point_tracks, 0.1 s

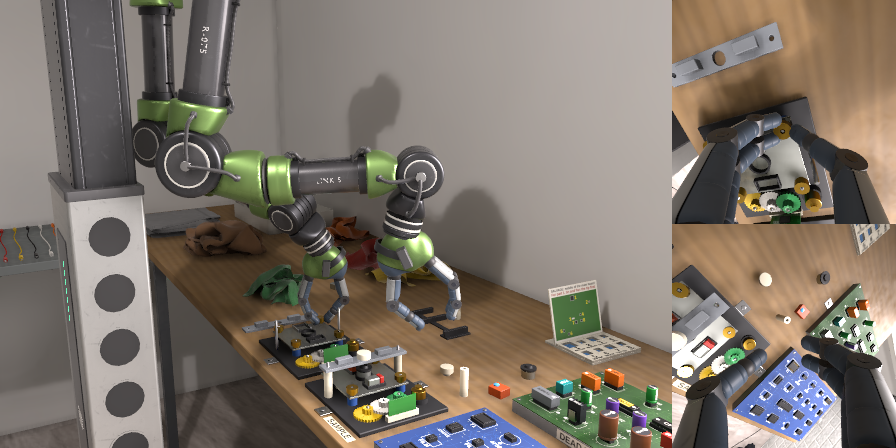R 157 146 1070, 42 89 19, 90 -39 -18, 37, tips 0 -28 145, 12 27 146, -12 26 146. L -31 189 1371, -7 96 28, 99 5 11, 8, tips 0 14 144, 12 -11 146, -12 -10 146. Base. Camera 1330, -2 -97 -22
0: (402.3, 248.2, 1.048)
1: (416.1, 320.2, 1.076)
2: (449.0, 307.1, 1.065)
3: (0.000, -0.028, 0.145)
4: (0.012, 0.027, 0.146)
5: (-0.012, 0.026, 0.146)
10: (323.9, 259.8, 1.338)
11: (326.5, 314.9, 1.373)
12: (313.1, 314.5, 1.370)
13: (0.000, 0.014, 0.144)
14: (0.012, -0.011, 0.146)
15: (-0.012, -0.010, 0.146)
base: (0.000, 0.000, 0.000)

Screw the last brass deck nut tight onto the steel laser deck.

0: (402.2, 248.2, 1.047)
1: (416.1, 320.2, 1.075)
2: (448.9, 307.2, 1.065)
4: (0.012, 0.027, 0.147)
5: (-0.012, 0.027, 0.146)
10: (321.8, 260.3, 1.336)
11: (324.5, 315.5, 1.369)
12: (315.0, 314.4, 1.373)
13: (0.000, 0.002, 0.140)
14: (0.012, -0.003, 0.143)
15: (-0.012, -0.002, 0.143)
